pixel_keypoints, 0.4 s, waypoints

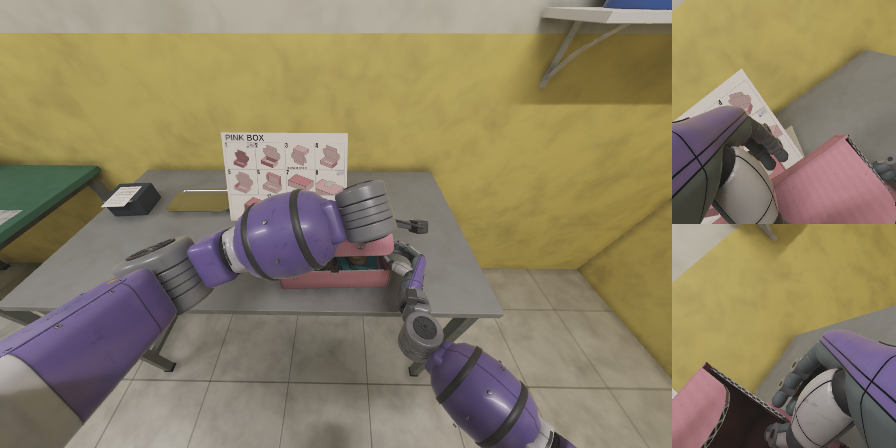R 138 61 586, -54 -50 68, 84 -38 38, 17, tips 15 30 124, 21 61 125, 4 62 125, -13 72 121. L 55 8 516, 0 56 83, -1 83 -56, 70, tips 14 -4 124, 21 -89 126, 4 -89 126, -13 -90 122. Base. Head 0 45. Camera 581, 0 -71 -71

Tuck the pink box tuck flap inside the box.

R589580500542541491560527508t500489500i500514500m500513500r501510501 L529451503524533499522479506t501500500i500500500m500500500r500500500 B500500500
